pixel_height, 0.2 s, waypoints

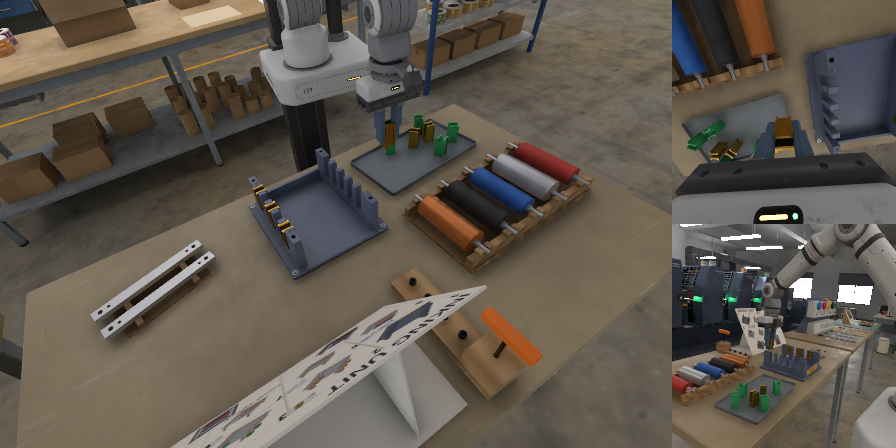R 69 389 605, 0 100 1, -91 0 -41, 22. Base. Camera 552, -7 73 68, 100 9 0

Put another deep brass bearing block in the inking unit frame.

R373145163500493500478
